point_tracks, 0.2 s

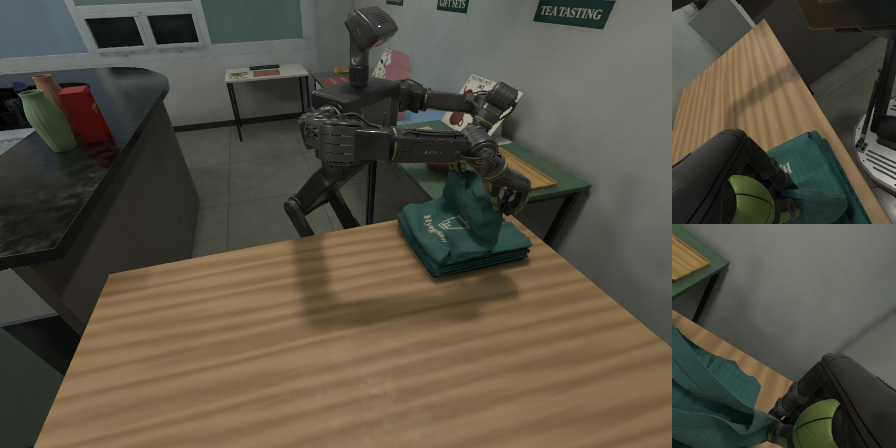R 432 -47 784, 15 76 64, 98 -21 2, 0, tips 15 36 126, 21 52 126, 2 52 128, -12 47 122, -28 49 109. L 378 -182 951, 10 76 64, 93 -29 20, 0, tips 14 -37 126, 20 -54 127, 3 -51 127, -13 -47 122, -28 -49 109. Base. Camera 1488, -3 -78 -63
0: (511.1, 164.7, 0.707)
1: (496.8, 206.0, 0.784)
2: (504.4, 204.4, 0.784)
3: (0.015, 0.036, 0.126)
4: (0.021, 0.052, 0.126)
5: (0.002, 0.052, 0.128)
6: (-0.012, 0.047, 0.122)
7: (-0.028, 0.049, 0.109)
10: (460.5, 129.0, 0.874)
11: (457.1, 164.6, 0.953)
12: (451.5, 166.3, 0.949)
13: (0.014, -0.037, 0.126)
14: (0.020, -0.054, 0.127)
15: (0.003, -0.051, 0.127)
16: (-0.013, -0.047, 0.122)
17: (-0.028, -0.049, 0.109)
base: (0.000, 0.000, 0.000)

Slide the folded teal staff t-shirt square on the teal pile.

0: (524.0, 163.8, 0.716)
1: (505.9, 205.1, 0.791)
2: (513.3, 204.1, 0.792)
3: (0.018, 0.062, 0.116)
4: (0.020, 0.038, 0.121)
5: (0.004, 0.042, 0.123)
10: (471.3, 128.8, 0.886)
11: (464.4, 164.8, 0.963)
12: (459.6, 166.2, 0.957)
13: (0.017, -0.064, 0.115)
14: (0.020, -0.038, 0.120)
15: (0.004, -0.041, 0.122)
